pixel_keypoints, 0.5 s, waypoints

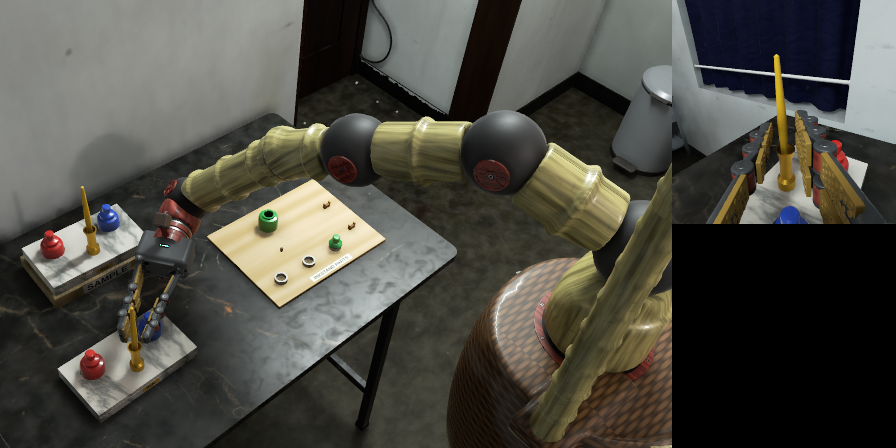R -325 170 1243, -17 78 -60, -98 -19 3, 26. Base. Camera 1899, 11 -69 -71

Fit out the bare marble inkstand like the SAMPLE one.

R331536514325627515291617515 B500500500
